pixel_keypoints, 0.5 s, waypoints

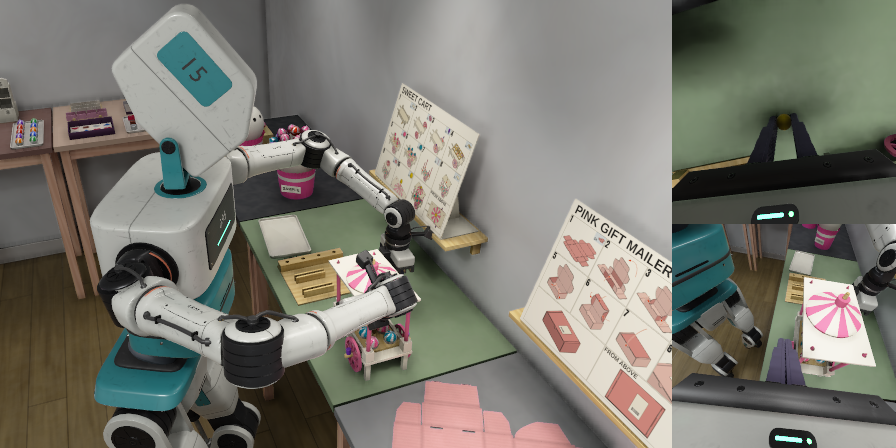R 31 192 1308, -28 26 92, 92 -19 34, 0. L 158 195 1688, -1 85 52, 29 50 -82, 26. Base. Camera 1054, 1 -85 -52

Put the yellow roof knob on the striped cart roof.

R532621500508636499519631501 L563539482561597489558590477 B500500500
